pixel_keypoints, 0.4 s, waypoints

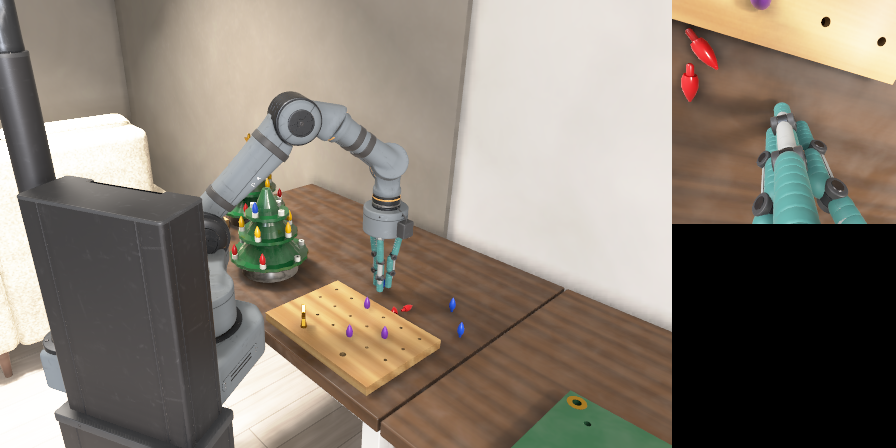R 108 140 1255, -1 91 41, -98 7 -18, 17. Base. Camera 664, 1 -91 -41

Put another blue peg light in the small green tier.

R540484486544554487532556487 B500500500
